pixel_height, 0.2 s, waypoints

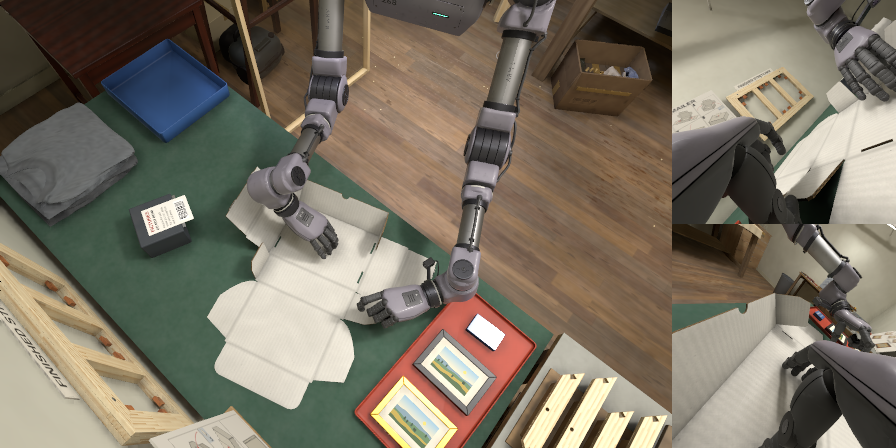R -29 1032 462, 1 100 -3, 91 -2 -41, 96, tips 15 -9 123, 26 106 124, 5 106 125, -16 106 122, -39 101 104. L 112 1004 243, -60 76 -26, 75 64 14, 34, tips 14 -13 111, 24 -79 112, 5 -44 74, -11 -40 66, -27 -38 60. Base. Camera 1047, 3 90 43, 100 -3 0

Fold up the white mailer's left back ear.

R312233003504500503489t501503501i500501500m500488502r500500500l500501500 L364307065500500502498t502498500i500499500m500499500r500500500l500500500 B500500500
